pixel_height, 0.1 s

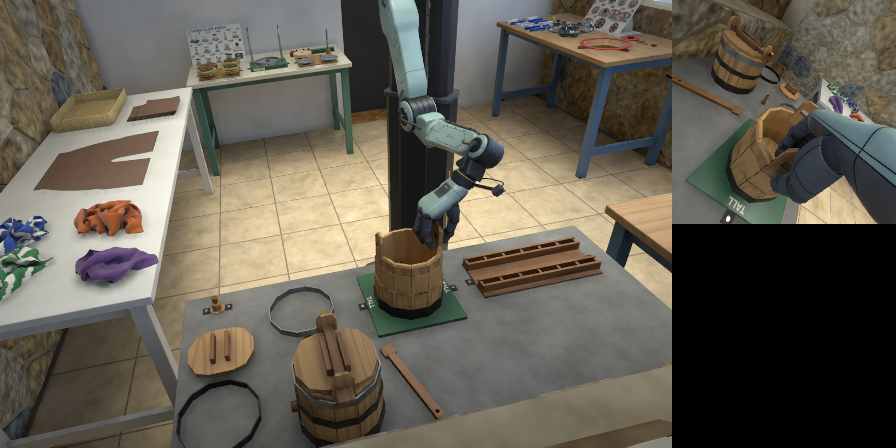R 212 751 1006, -1 100 0, -97 -1 -23, 23, tips 19 35 148, 31 76 150, 8 77 150, -13 48 80. Base. Camera 935, -4 56 83, 100 8 0

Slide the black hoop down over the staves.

R437231210500500500499t500500500i500500500m500501500r500500499 B500500500
